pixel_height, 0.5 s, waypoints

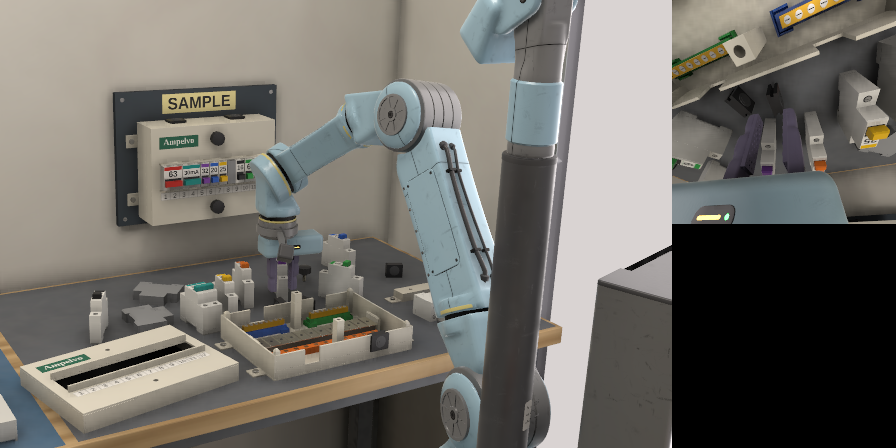R -82 563 1532, -1 100 0, -91 -1 -42, 25. Base. Camera 621, 1 28 96, 100 -4 0

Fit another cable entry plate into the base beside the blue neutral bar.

R276299028500499499500 B500500500
